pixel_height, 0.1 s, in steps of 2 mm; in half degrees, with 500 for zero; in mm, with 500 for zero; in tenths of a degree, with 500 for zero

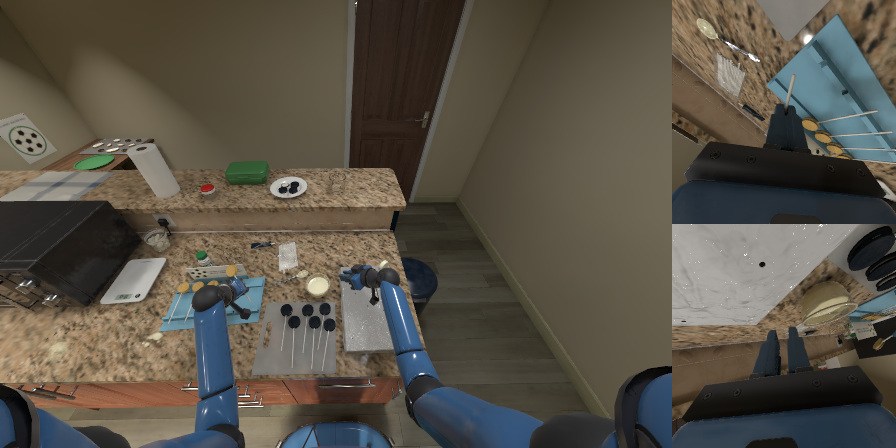R 34 772 507, -60 64 48, -69 -11 -72, 15. L -340 743 425, 1 81 58, -77 37 -51, 3. Base. Camera 1775, 0 69 72, 100 0 0

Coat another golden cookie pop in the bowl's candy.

R332271502493476506500 L248286523514483468503 B500500500
